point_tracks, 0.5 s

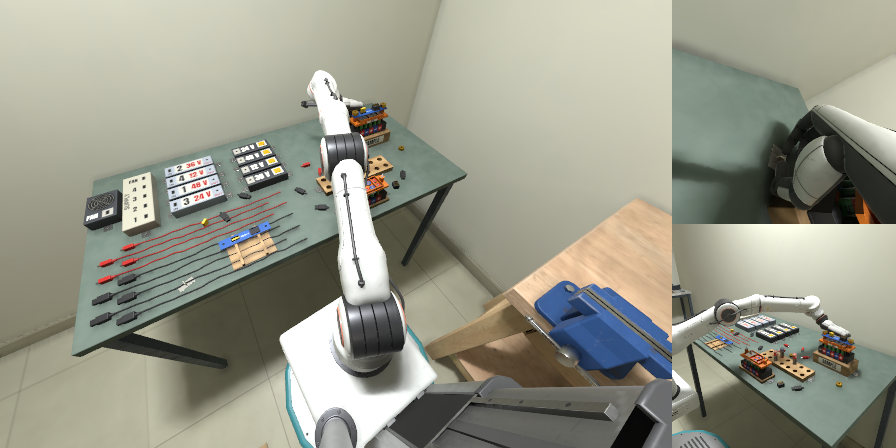R 65 -414 1036, 28 62 73, 43 -76 48, 4, tips 25 48 154, 25 86 157, 9 62 105, -14 57 94, -30 55 85. Base. Camera 589, 0 -60 -80
0: (342.2, 107.4, 0.948)
1: (347.9, 134.8, 1.030)
2: (350.0, 131.8, 1.042)
3: (0.025, 0.048, 0.154)
4: (0.025, 0.086, 0.157)
5: (0.009, 0.062, 0.105)
6: (-0.014, 0.057, 0.094)
7: (-0.030, 0.055, 0.085)
base: (0.000, 0.000, 0.000)

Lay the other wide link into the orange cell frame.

0: (342.2, 107.8, 0.950)
1: (348.1, 134.9, 1.033)
2: (349.9, 132.4, 1.043)
3: (0.024, 0.052, 0.154)
4: (0.025, 0.081, 0.157)
5: (0.009, 0.062, 0.106)
